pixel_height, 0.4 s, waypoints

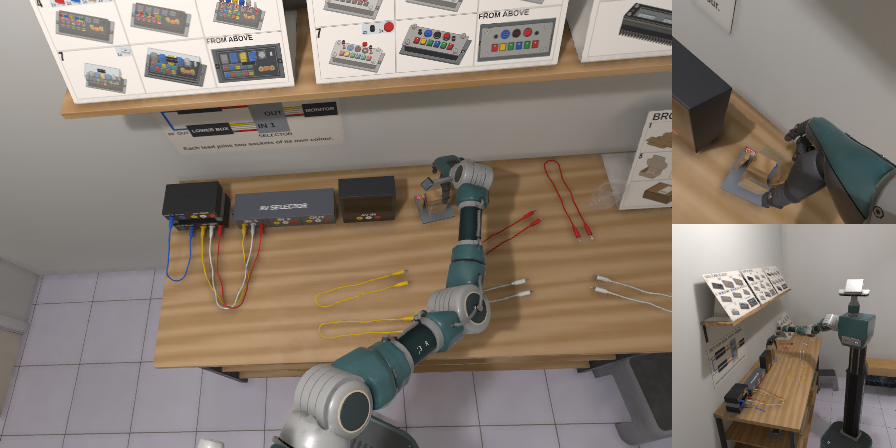R 180 1145 634, -7 100 -3, -18 2 98, 58, tips 15 -3 125, 15 96 126, 6 43 74, -10 41 65, -21 40 59. Base. Camera 1276, -9 91 42, 100 10 0

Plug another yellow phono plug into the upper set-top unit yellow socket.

R439180149500500500501t500499500i500500500m500500500r500499501l500499501 B500500500
